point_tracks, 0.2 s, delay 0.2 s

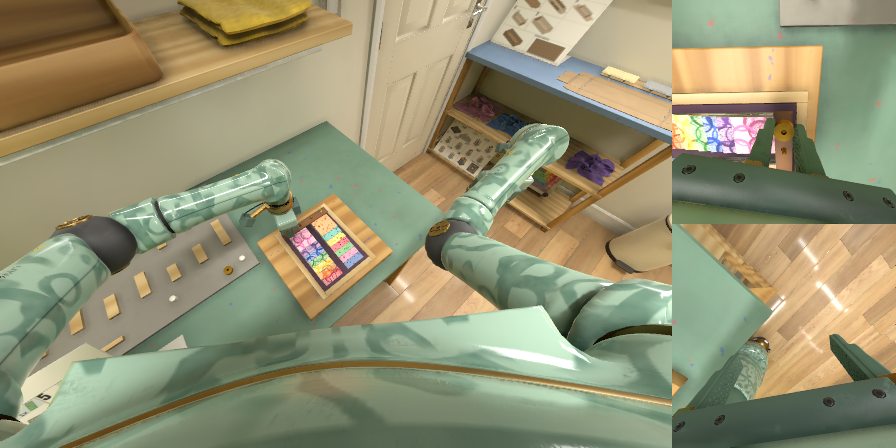R 412 -54 638, 0 52 86, 99 -9 6, 110. L -137 15 647, 0 51 86, -42 -78 46, 24. Base. Camera 637, 0 -52 -86
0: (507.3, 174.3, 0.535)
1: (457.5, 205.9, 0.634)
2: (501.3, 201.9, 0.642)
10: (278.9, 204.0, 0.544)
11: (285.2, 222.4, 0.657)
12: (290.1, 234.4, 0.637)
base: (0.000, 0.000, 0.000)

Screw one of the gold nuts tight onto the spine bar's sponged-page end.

0: (507.2, 174.3, 0.536)
1: (457.5, 205.9, 0.635)
2: (501.2, 201.9, 0.642)
10: (279.0, 204.0, 0.545)
11: (284.5, 220.4, 0.662)
12: (291.0, 236.5, 0.634)
